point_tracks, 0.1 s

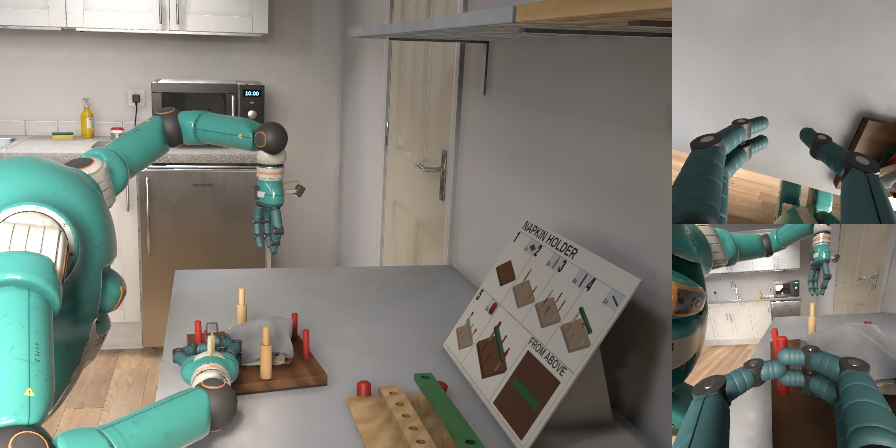R -220 209 1306, -19 -21 96, 98 -2 19, 0, tips 0 -6 127, 12 3 129, -12 2 129. L -148 44 1680, -4 97 22, 44 21 -87, 34, tips 0 26 146, 12 -25 147, -12 -25 146. Base. Camera 559, 3 -98 -22
0: (209.1, 372.0, 1.191)
1: (201.5, 344.6, 1.304)
2: (213.2, 344.0, 1.308)
3: (0.000, -0.006, 0.127)
4: (0.012, 0.003, 0.129)
5: (-0.012, 0.002, 0.129)
10: (269.1, 189.6, 1.653)
11: (272.6, 245.8, 1.656)
12: (263.8, 240.1, 1.703)
13: (0.000, 0.026, 0.146)
14: (0.012, -0.025, 0.147)
15: (-0.012, -0.025, 0.146)
base: (0.000, 0.000, 0.000)

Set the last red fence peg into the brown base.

0: (209.4, 371.7, 1.190)
1: (201.7, 344.3, 1.303)
2: (213.4, 343.7, 1.307)
3: (0.000, -0.007, 0.128)
4: (0.012, 0.002, 0.130)
5: (-0.012, 0.002, 0.130)
10: (269.2, 189.7, 1.654)
11: (272.7, 245.9, 1.656)
12: (263.9, 240.1, 1.704)
13: (0.000, 0.026, 0.145)
